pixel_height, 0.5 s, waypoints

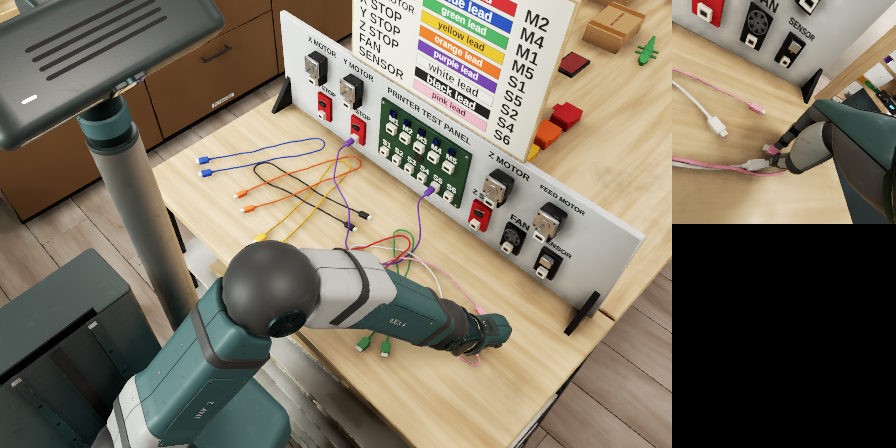R 247 994 501, -3 100 9, 95 0 30, 3, tips 13 30 125, 17 52 126, 7 45 64. Base. Camera 1009, -1 78 62, 100 1 0

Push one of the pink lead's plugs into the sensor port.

R482347007533541504497t503511498i501496498m500500502 B500500500
